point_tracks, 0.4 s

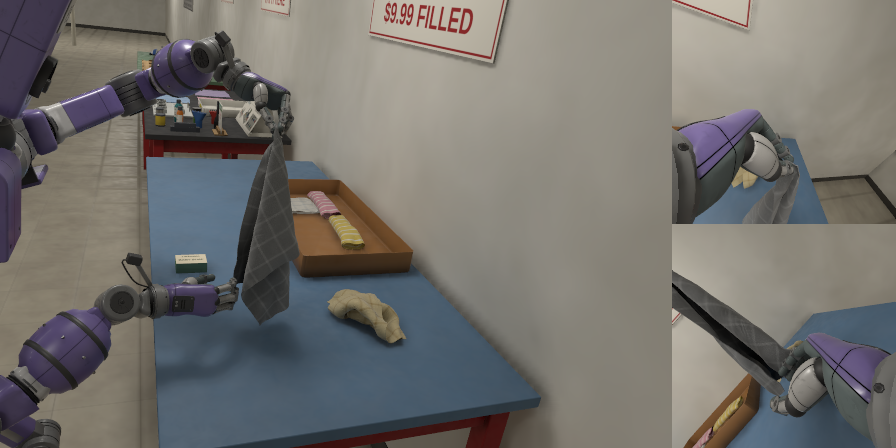R -244 122 1124, 28 -18 94, 95 23 -24, 33, tips 15 23 124, 21 72 125, 4 71 125, -12 72 122. L -116 -194 1066, 22 89 -40, -91 4 -41, 0, tips 15 -38 125, 21 -49 125, 4 -49 126, -12 -47 122. Base. Camera 694, 12 -92 -37
0: (189.0, 298.4, 1.011)
1: (208.4, 277.2, 1.130)
2: (230.9, 283.6, 1.118)
3: (0.015, 0.023, 0.124)
4: (0.021, 0.072, 0.125)
5: (0.004, 0.071, 0.125)
6: (-0.012, 0.072, 0.122)
10: (267.5, 79.4, 1.114)
11: (272.6, 126.1, 1.062)
12: (282.1, 126.5, 1.070)
13: (0.015, -0.038, 0.125)
14: (0.021, -0.049, 0.125)
15: (0.004, -0.049, 0.126)
16: (-0.012, -0.047, 0.122)
base: (0.000, 0.000, 0.000)

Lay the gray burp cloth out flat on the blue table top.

0: (198.7, 292.5, 1.044)
1: (216.6, 272.6, 1.163)
2: (238.4, 278.6, 1.151)
4: (0.021, 0.071, 0.125)
10: (267.5, 79.5, 1.114)
11: (272.6, 126.2, 1.062)
12: (282.1, 126.5, 1.070)
13: (0.016, -0.047, 0.122)
14: (0.020, -0.042, 0.122)
15: (0.004, -0.046, 0.124)
